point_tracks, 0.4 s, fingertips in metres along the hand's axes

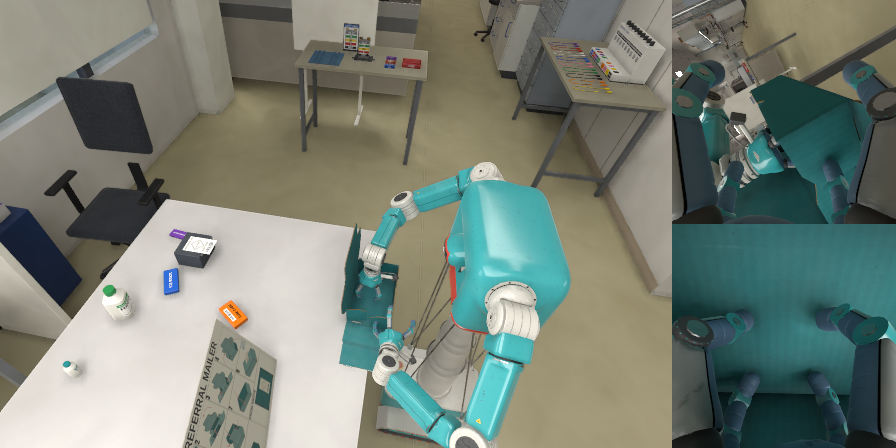R 126 259 1440, -3 71 71, -82 39 -42, 66, tips 0 -40 123, 41 0 123, 0 40 123, -40 0 123. L 200 343 1282, 25 -40 88, 23 91 34, 114, tips 0 64 123, 64 0 123, 0 -63 123, -62 0 124. Base. Camera 2097, 2 -70 -71
0: (370.7, 270.9, 1.355)
1: (376.3, 284.9, 1.458)
2: (358.8, 295.1, 1.422)
3 thumb: (0.000, -0.040, 0.123)
4 index: (0.041, 0.000, 0.123)
5 middle: (0.000, 0.040, 0.123)
6 ring: (-0.040, 0.000, 0.123)
10: (388.7, 346.7, 1.176)
11: (396.5, 338.2, 1.305)
12: (389.6, 306.4, 1.259)
13 thumb: (0.000, 0.064, 0.123)
14 index: (0.064, 0.000, 0.123)
15 middle: (0.000, -0.063, 0.123)
16 ring: (-0.062, 0.000, 0.124)
base: (0.000, 0.000, 0.000)

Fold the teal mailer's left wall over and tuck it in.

0: (370.3, 272.0, 1.362)
1: (376.1, 285.7, 1.465)
2: (358.3, 296.0, 1.430)
4 index: (0.035, 0.000, 0.123)
5 middle: (0.000, 0.041, 0.124)
6 ring: (-0.042, 0.000, 0.124)
10: (390.6, 332.4, 1.207)
11: (404.2, 328.9, 1.326)
12: (398.2, 295.6, 1.289)
16 ring: (-0.066, 0.000, 0.122)
